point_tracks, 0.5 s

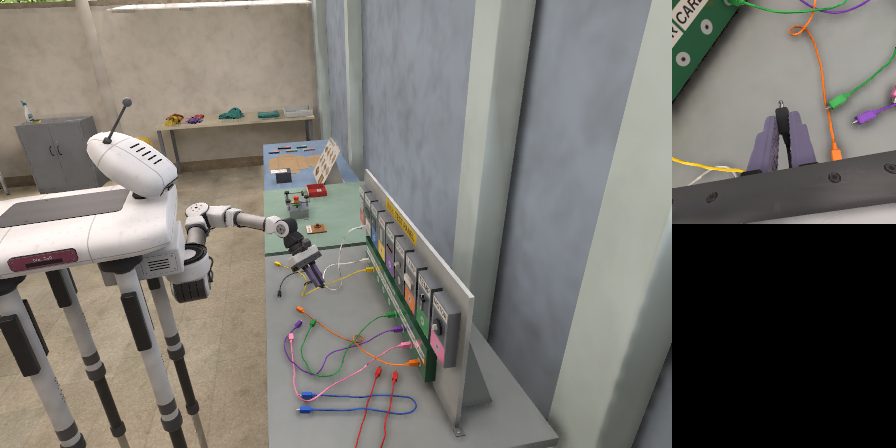R -59 202 1407, 52 85 -8, -66 34 -67, 13. Base. Camera 879, -4 -91 -42
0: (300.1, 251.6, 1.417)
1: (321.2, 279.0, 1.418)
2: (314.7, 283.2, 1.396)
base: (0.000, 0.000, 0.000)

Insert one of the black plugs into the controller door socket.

0: (318.3, 260.8, 1.377)
1: (342.5, 282.2, 1.415)
2: (342.0, 285.4, 1.397)
